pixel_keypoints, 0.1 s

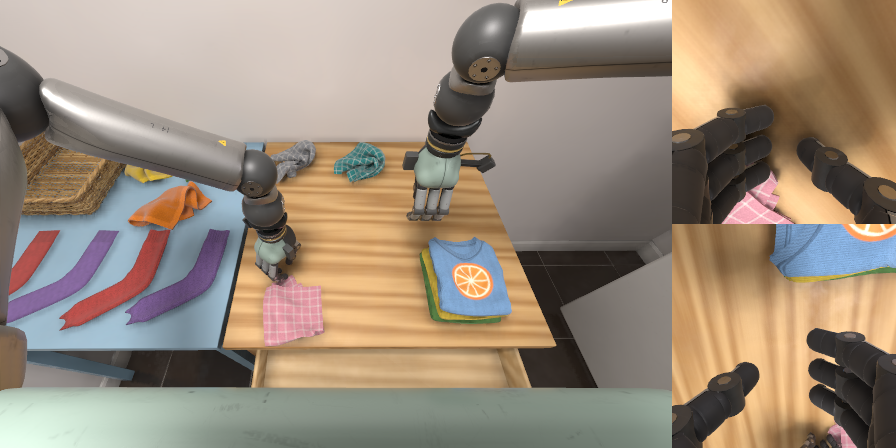R 176 -43 573, 0 58 81, -1 81 -58, 35, tips 0 -27 145, 23 25 147, 0 25 146, -23 25 146. L -133 103 690, 0 59 81, 66 -60 44, 17, tips 0 18 145, 23 -16 147, 0 -16 147, -23 -16 147. Base. Head 0 54. Camera 1444, 0 -58 -82

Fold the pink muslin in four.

R600402500581452503585486497t500499500i500500500m500500500r500501500 L437522498450555496441566501t500495500i500505500m500505500r500505500 B500500500 E500500
